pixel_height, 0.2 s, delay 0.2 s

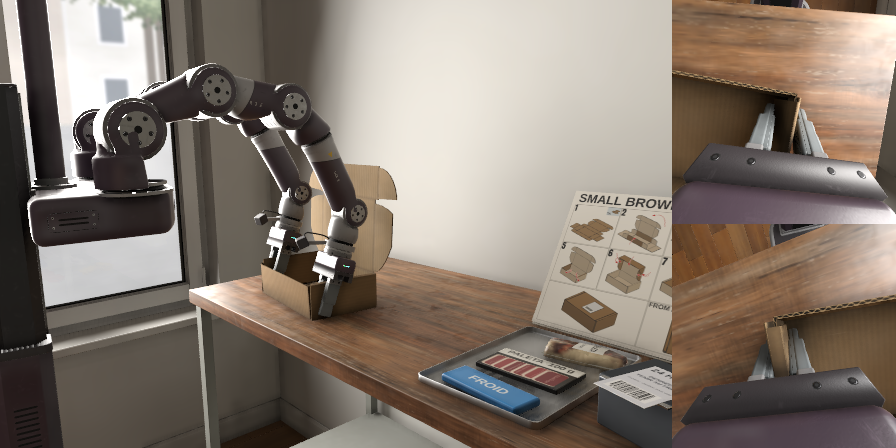R -42 390 1210, -29 94 -17, -50 0 86, 16. L -171 367 1432, -29 94 -19, -51 2 86, 28. Base. Camera 411, 0 16 99, 100 3 0

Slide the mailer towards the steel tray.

R319312013495500509484 L273281025500501505493 B500500500
